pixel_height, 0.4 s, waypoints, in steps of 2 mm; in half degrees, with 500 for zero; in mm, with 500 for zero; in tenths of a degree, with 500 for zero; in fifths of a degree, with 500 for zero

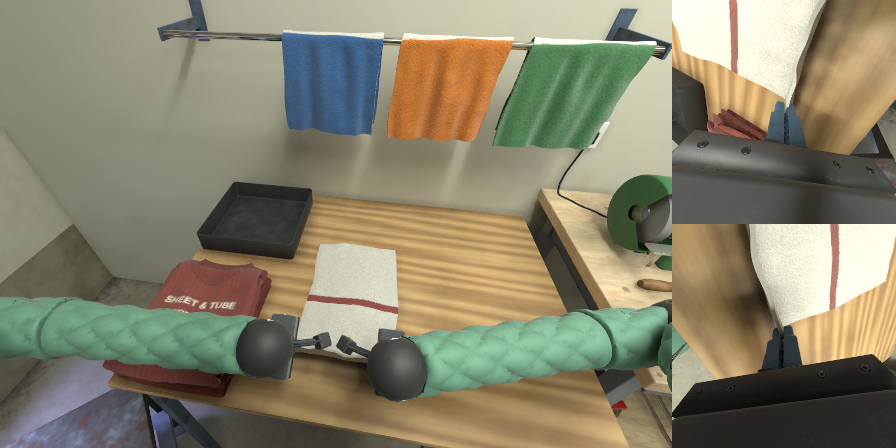R 105 646 301, 7 88 48, 13 -48 87, 3. L -97 646 332, 7 88 47, -13 48 -87, 3. Base. Head 0 41. Camera 1508, 0 66 75, 100 0 0

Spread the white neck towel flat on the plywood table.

R382382413514500498497 L288367413514500498498 B500500500 E501500
